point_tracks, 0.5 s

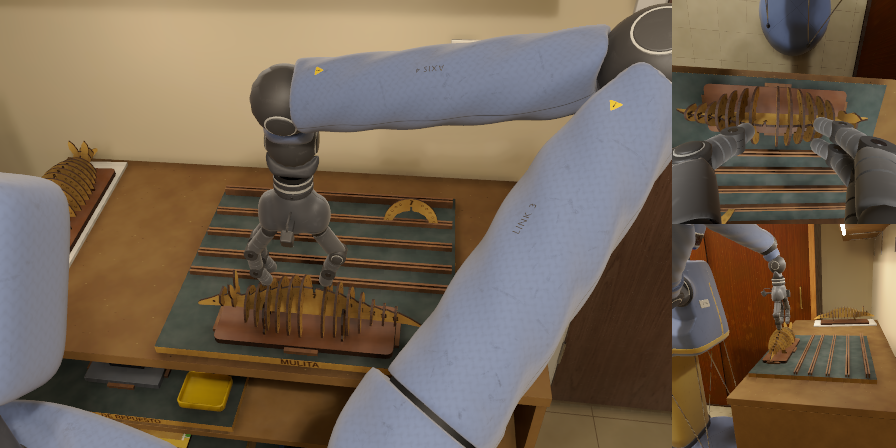R -67 81 1062, -2 76 65, -99 -11 10, 76, tips 0 -50 177, 15 48 178, -15 48 178. Base. Camera 905, -4 -76 -65
0: (293.6, 216.7, 0.984)
1: (323.6, 274.7, 1.058)
2: (267.4, 267.9, 1.067)
3: (0.000, -0.050, 0.177)
4: (0.015, 0.048, 0.178)
5: (-0.015, 0.048, 0.178)
base: (0.000, 0.000, 0.000)

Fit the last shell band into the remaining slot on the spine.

0: (295.9, 214.4, 0.987)
1: (318.3, 271.4, 1.062)
2: (276.4, 267.0, 1.068)
3: (0.000, -0.038, 0.177)
4: (0.015, 0.036, 0.178)
5: (-0.015, 0.036, 0.178)
